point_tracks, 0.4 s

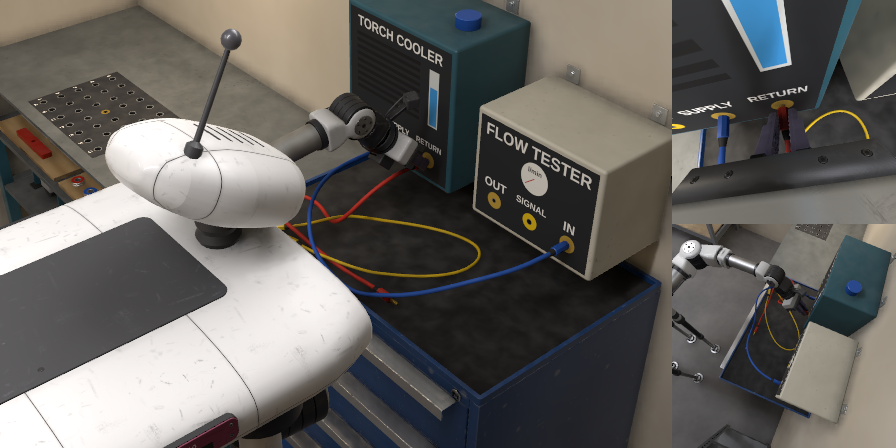R 154 -119 1929, 57 29 77, 63 44 -64, 14. Base. Camera 2143, -2 -81 -58
0: (383.0, 137.0, 1.837)
1: (410.8, 156.3, 1.940)
2: (423.3, 163.5, 1.918)
base: (0.000, 0.000, 0.000)

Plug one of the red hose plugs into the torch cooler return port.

0: (389.0, 134.7, 1.844)
1: (419.5, 154.7, 1.942)
2: (426.8, 158.9, 1.930)
